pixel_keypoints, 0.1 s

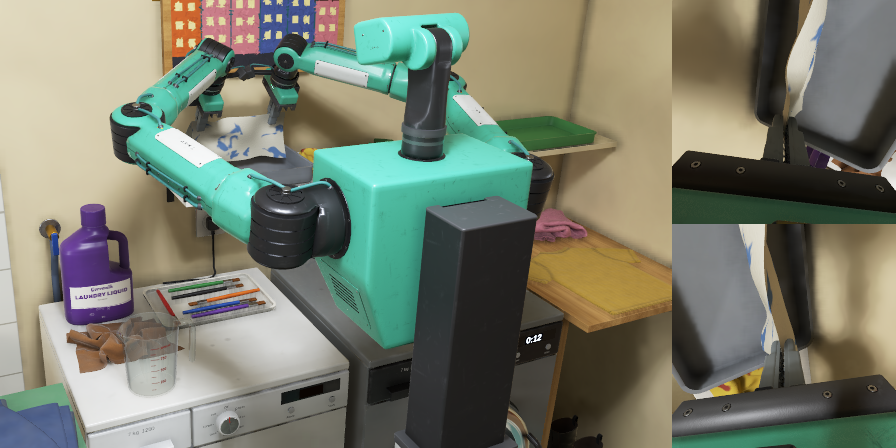R -165 -270 2053, -28 65 70, -40 -74 53, 3. L -333 -243 1965, -28 64 72, 39 76 -53, 3. Base. Camera 991, 5 -93 -38

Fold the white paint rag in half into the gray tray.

R446287500436345501434339499 L372295500365357499362344501
